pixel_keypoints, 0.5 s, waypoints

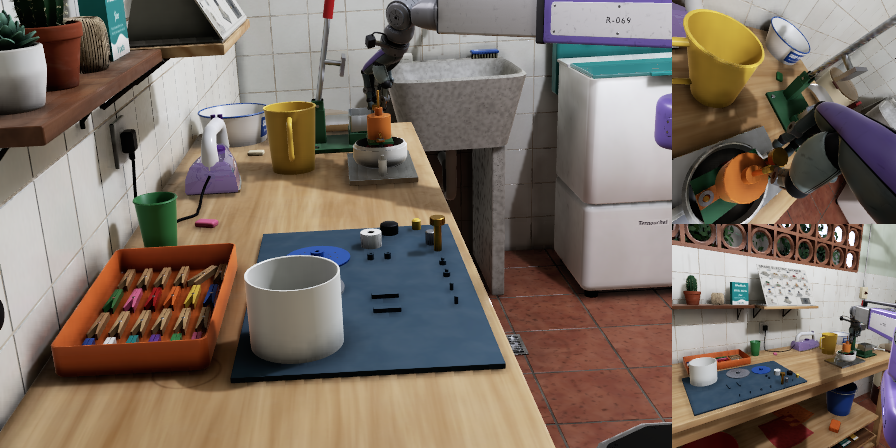R 96 -277 1955, 9 96 25, -52 -17 84, 19, tips 13 29 122, 25 63 123, 6 63 124, -9 31 75, -17 31 65. Base. Camera 513, -6 -95 -32

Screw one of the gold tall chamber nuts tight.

R534242497550318506531321494t501496500i500504500m500504499r500500500l501500500 B500500500
